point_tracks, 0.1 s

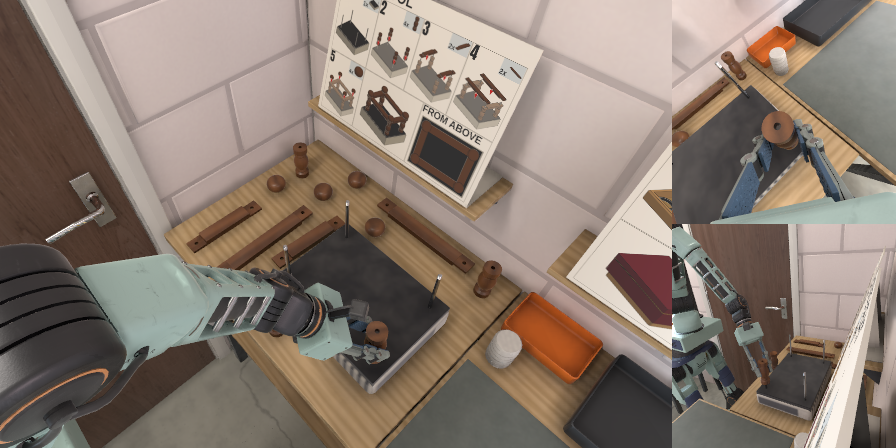R 67 208 804, 60 38 71, 21 78 -59, 36. Base. Camera 924, -1 -62 -79
0: (332.3, 325.4, 0.719)
1: (369.1, 326.1, 0.821)
2: (377.1, 355.3, 0.788)
base: (0.000, 0.000, 0.000)

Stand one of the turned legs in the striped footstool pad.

0: (331.8, 331.4, 0.737)
1: (368.5, 333.7, 0.835)
2: (375.0, 357.6, 0.808)
